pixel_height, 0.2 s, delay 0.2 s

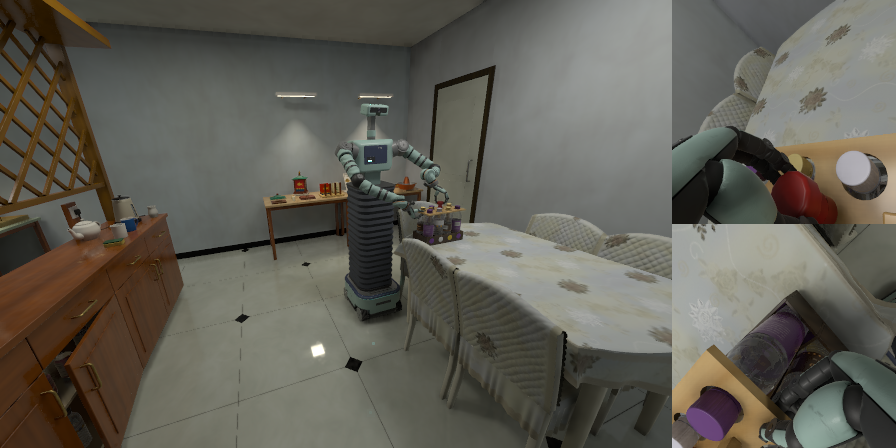R 549 465 1567, 95 0 32, 0 100 0, 2, tips 13 31 105, 19 45 106, 3 47 105. L 680 408 1609, 0 100 0, -90 0 43, 35, tips 13 -15 104, 20 -62 105, 5 -63 105. Base. Camera 675, -1 31 95, 100 4 0

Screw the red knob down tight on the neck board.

R421212210500500500498t504528486i497479490m501493497 L439201267500598500484t501482496i499509498m500509497 B500500500
